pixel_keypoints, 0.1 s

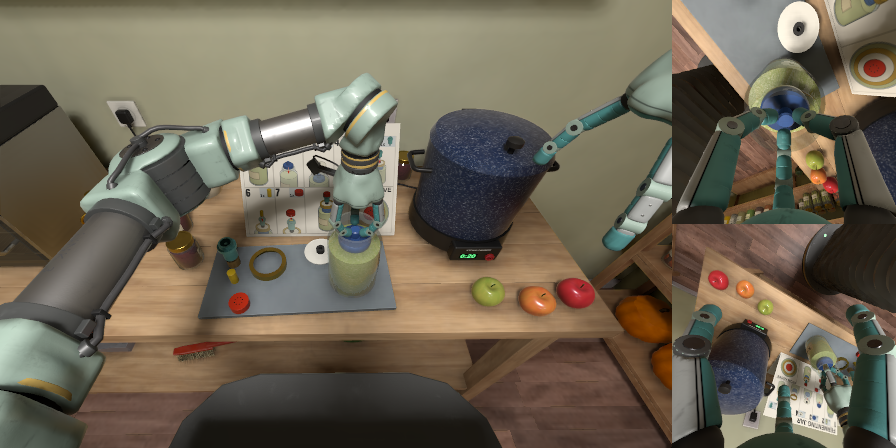R 314 -39 326, 0 69 73, -100 1 0, 142, tips 0 -82 147, 71 41 147, -71 41 147. L 38 6 567, 1 68 73, 0 -73 68, 20, tips 0 20 147, 14 -8 147, -15 -9 147. Base. Camera 618, 0 -69 -73

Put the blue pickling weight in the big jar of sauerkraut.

R865283500 L521431499518491503519516496t500499500i501500500m499500500 B500500500
